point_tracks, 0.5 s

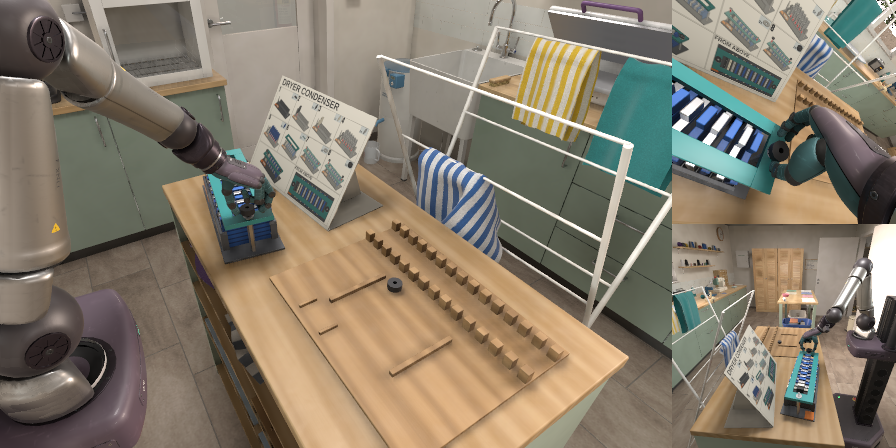R -192 -37 912, -1 81 59, 94 -19 28, 40, tips 15 19 124, 24 74 126, 7 74 125, -10 40 65, -22 39 58. Base. Camera 639, 0 -81 -59
0: (241.1, 157.0, 0.841)
1: (234.1, 208.8, 0.903)
2: (261.2, 203.9, 0.920)
3: (0.015, 0.019, 0.124)
4: (0.024, 0.074, 0.126)
5: (0.007, 0.074, 0.125)
6: (-0.010, 0.040, 0.065)
7: (-0.022, 0.039, 0.058)
base: (0.000, 0.000, 0.000)

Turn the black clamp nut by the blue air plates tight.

0: (239.5, 157.1, 0.841)
1: (239.8, 213.6, 0.889)
2: (253.5, 199.4, 0.934)
4: (0.024, 0.074, 0.125)
5: (0.007, 0.075, 0.126)
6: (-0.010, 0.040, 0.066)
7: (-0.022, 0.039, 0.059)
